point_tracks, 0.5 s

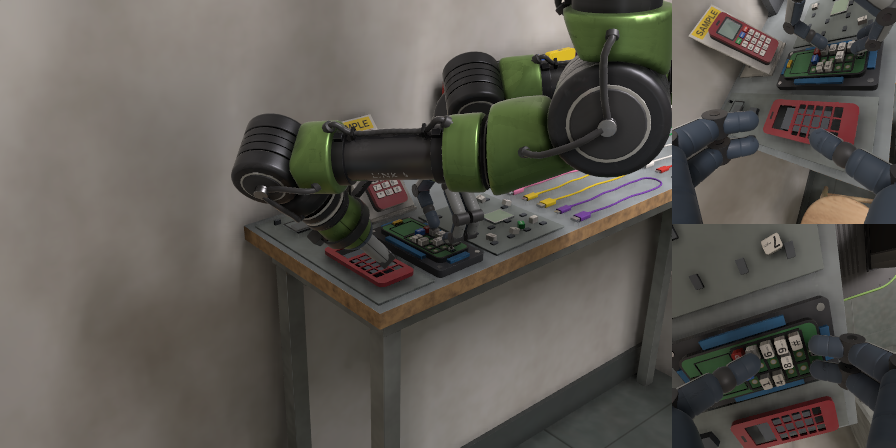R 156 16 1150, 5 93 37, 42 32 -85, 38, tips 0 -27 128, 12 28 131, -12 28 130. L 26 3 1052, 20 11 97, 69 68 -22, 40, tips 0 29 130, 12 -28 131, -12 -28 131. Base. Camera 534, -3 -90 -42
0: (442.8, 154.7, 1.105)
1: (432.4, 227.9, 1.174)
2: (454.0, 241.1, 1.125)
3: (0.000, -0.027, 0.128)
4: (0.012, 0.028, 0.131)
5: (-0.012, 0.028, 0.130)
10: (336.3, 214.8, 0.935)
11: (370.8, 241.2, 1.045)
12: (338.9, 209.9, 1.058)
13: (0.000, 0.029, 0.130)
14: (0.012, -0.028, 0.131)
15: (-0.012, -0.028, 0.131)
base: (0.000, 0.000, 0.000)

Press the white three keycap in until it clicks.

0: (444.1, 165.4, 1.112)
1: (433.4, 237.4, 1.182)
2: (456.3, 251.6, 1.130)
3: (0.000, -0.031, 0.132)
10: (336.4, 214.7, 0.935)
11: (370.9, 241.2, 1.045)
12: (339.0, 209.9, 1.058)
13: (0.000, 0.030, 0.130)
